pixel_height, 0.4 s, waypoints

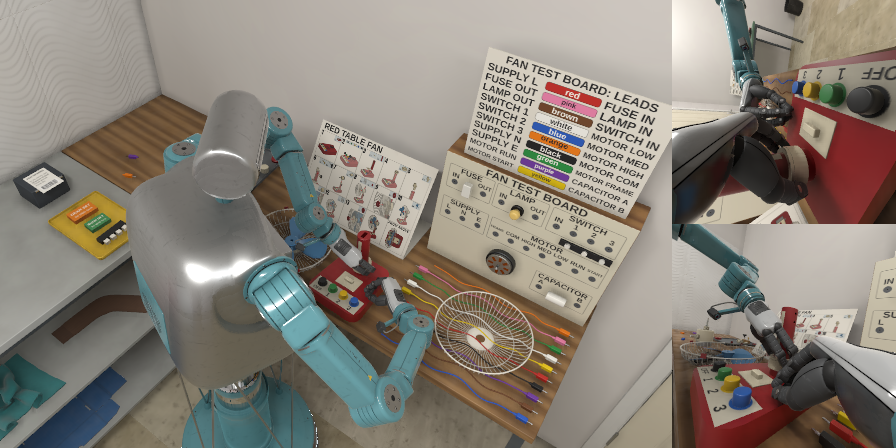R 121 1228 947, -59 66 47, 11 -51 86, 0, tips 14 41 123, 21 51 125, 4 49 124. L 100 1212 1036, 45 82 36, -64 0 77, 50, tips 15 -12 124, 22 -77 125, 4 -77 125. Base. Camera 1281, 2 71 70, 100 -2 0

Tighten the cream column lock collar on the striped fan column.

R368291050499500500500t501503499i500498499m500500500 L360262068500563500485t500488499i500507499m500504499 B500500500
